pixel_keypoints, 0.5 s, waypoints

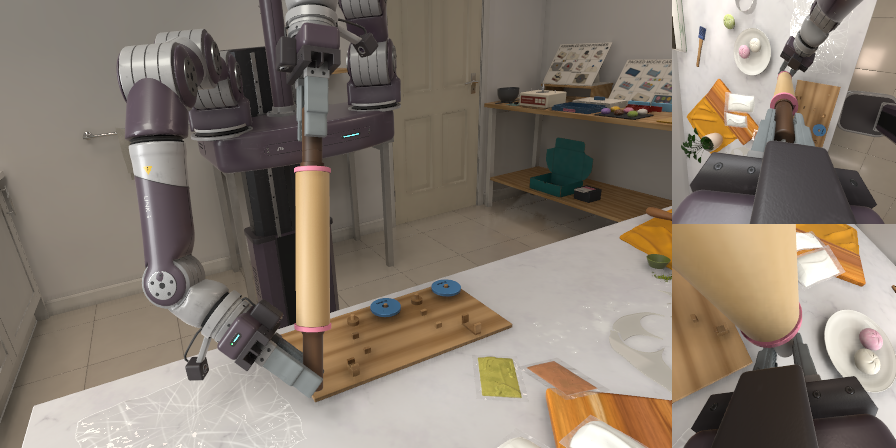R -34 204 594, 81 58 -3, -3 -1 -100, 26. L -32 -125 599, 0 100 -2, -33 2 95, 26. Base. Camera 1387, -9 -92 -37

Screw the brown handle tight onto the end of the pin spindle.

R400649499474724479473731523 L475224499481360477470356525 B500500500
